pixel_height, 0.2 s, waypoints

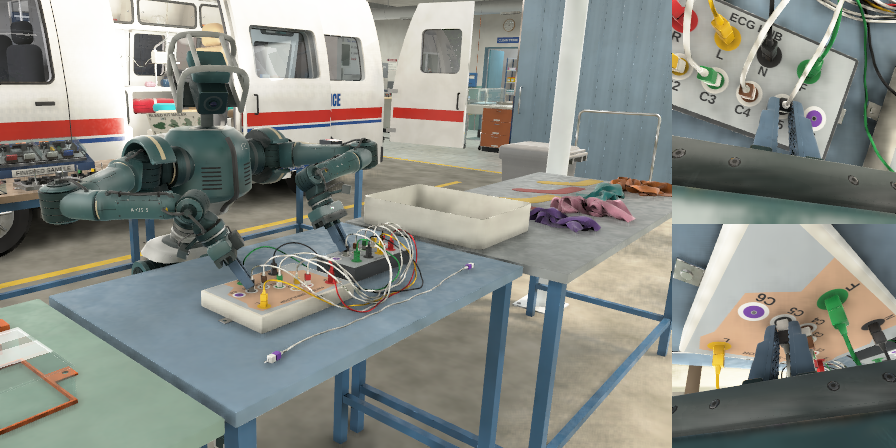R -189 459 1243, 54 84 8, -14 -1 99, 12. L 32 457 1530, 47 83 -28, -54 2 -84, 12. Base. Camera 523, 1 25 97, 100 -2 0

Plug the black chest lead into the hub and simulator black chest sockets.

R246280063500500500495 L343245066500500500494 B500500500
